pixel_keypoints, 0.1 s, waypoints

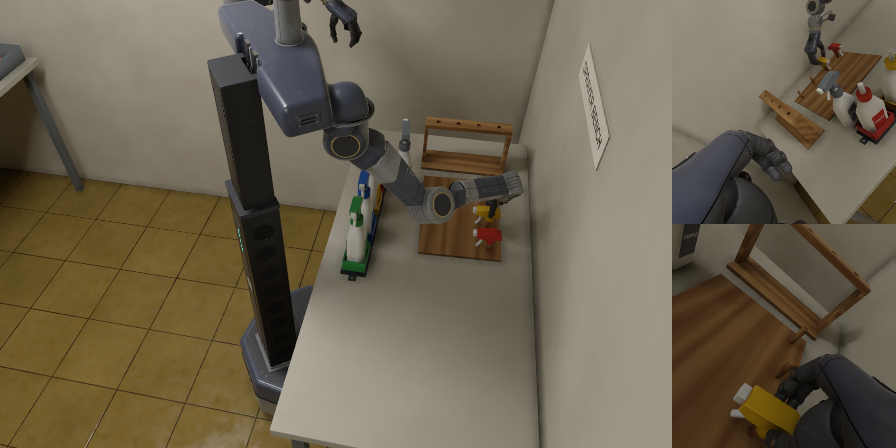R 497 -43 1786, 3 71 70, 17 -70 70, 21, tips 15 29 124, 24 65 125, 6 65 125, -9 41 57, -21 40 52. L 27 -636 1931, 2 70 71, -89 -31 33, 49, tips 15 -15 124, 23 -78 126, 6 -79 125, -10 -40 66, -22 -40 59. Base. Camera 1331, -3 -71 -71

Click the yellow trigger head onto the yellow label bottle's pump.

R659436500653482503652474497t501519494i499490497m500490496r500500500l500500500 L506176500497223501517229499t501500500i500500500m500501500r500500500l500500500
